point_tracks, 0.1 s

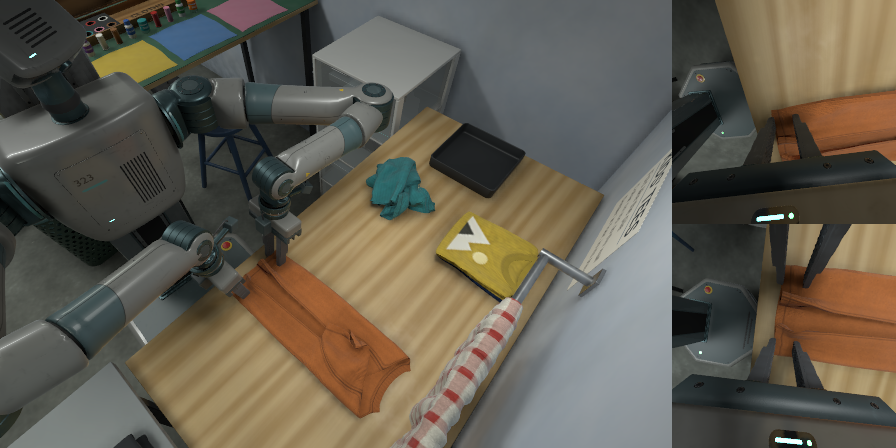R -236 155 881, 12 46 88, 74 54 -39, 31. L -156 81 933, -11 68 73, 74 54 -39, 33. Base. Camera 1608, 0 -57 -82
0: (217.6, 269.6, 0.776)
1: (230.8, 280.6, 0.891)
2: (244.3, 293.5, 0.871)
10: (273.9, 223.0, 0.846)
11: (281.4, 260.6, 0.923)
12: (267.4, 248.8, 0.943)
base: (0.000, 0.000, 0.000)

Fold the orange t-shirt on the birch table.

0: (219.2, 271.6, 0.776)
1: (232.8, 283.0, 0.890)
2: (245.0, 294.5, 0.873)
10: (275.8, 224.7, 0.847)
11: (282.3, 261.5, 0.925)
12: (269.8, 251.1, 0.943)
